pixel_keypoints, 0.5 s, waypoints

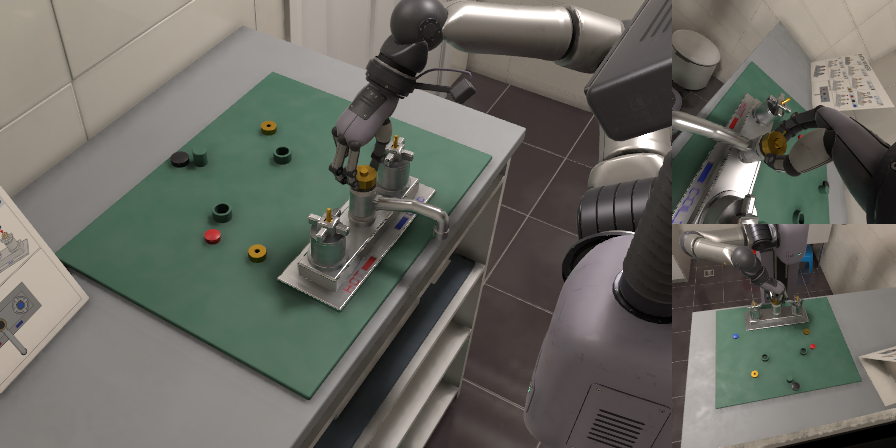R 35 -67 1042, 0 70 72, -75 47 -46, 26, tips 12 20 104, 20 60 106, 5 58 105, -9 36 47. Camera 815, 1 -70 -71

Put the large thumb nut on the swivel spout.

R532311501539428485517417516t503515496i499490498m500494498r500500500
